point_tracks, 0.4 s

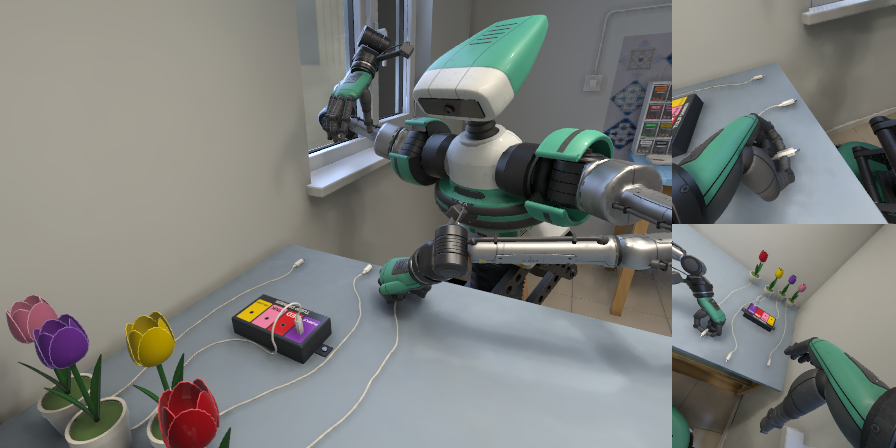R 46 -217 834, 6 92 39, -64 33 -69, 96, tips 15 -12 123, 21 106 124, 4 106 125, -13 107 122, -28 104 102. L 147 142 721, 30 66 69, 85 15 -51, 0, tips 18 -35 105, 19 -57 107, 6 -44 69, -10 -40 61, -21 -40 55. Base. Camera 420, -6 -92 -38
0: (352.4, 76.8, 0.787)
1: (368.6, 128.0, 0.874)
2: (339.0, 135.4, 0.794)
3: (0.015, -0.012, 0.123)
4: (0.021, 0.106, 0.124)
5: (0.004, 0.106, 0.125)
6: (-0.013, 0.107, 0.122)
7: (-0.028, 0.104, 0.102)
10: (396.6, 257.5, 0.638)
11: (411.5, 293.3, 0.716)
12: (402.1, 290.8, 0.726)
13: (0.018, -0.035, 0.105)
14: (0.019, -0.057, 0.107)
15: (0.006, -0.044, 0.069)
16: (-0.010, -0.040, 0.061)
17: (-0.021, -0.040, 0.055)
base: (0.000, 0.000, 0.000)

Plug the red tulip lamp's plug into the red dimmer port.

0: (352.4, 76.8, 0.787)
1: (368.6, 127.9, 0.874)
2: (339.0, 135.3, 0.794)
10: (389.2, 223.1, 0.615)
11: (403.1, 273.8, 0.675)
12: (393.1, 272.3, 0.685)
13: (0.019, -0.039, 0.103)
14: (0.020, -0.053, 0.105)
15: (0.006, -0.044, 0.064)
16: (-0.010, -0.041, 0.058)
17: (-0.021, -0.041, 0.052)
